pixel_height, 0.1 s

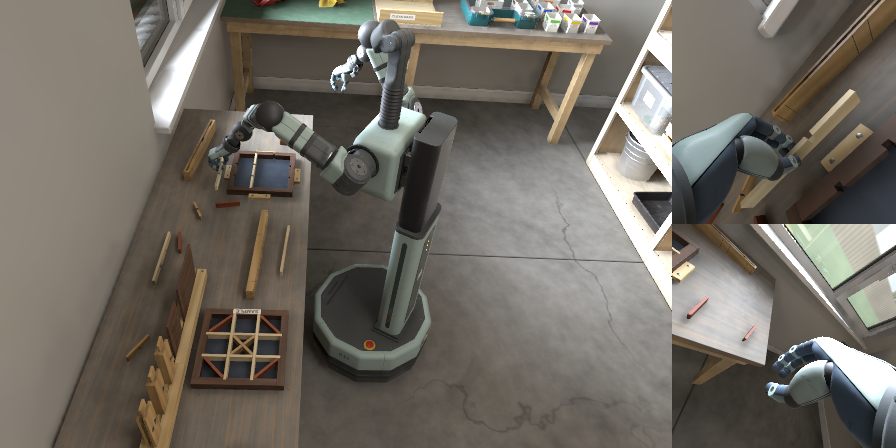R 84 1071 1913, 1 100 0, -87 1 48, 16, tips 13 25 104, 20 53 105, 5 54 105, -8 34 55. L -353 1209 1525, 0 100 2, 100 0 2, 3, tips 13 -29 104, 20 -45 106, 5 -45 105, -9 -36 47. Base. Camera 1277, 5 69 72, 100 -7 0

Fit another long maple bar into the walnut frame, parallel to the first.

R340087207500500501501t500500500i500500500m500499500r500500500 L220166072500500501497t501488496i498507498m499506497r500500500 B468471499
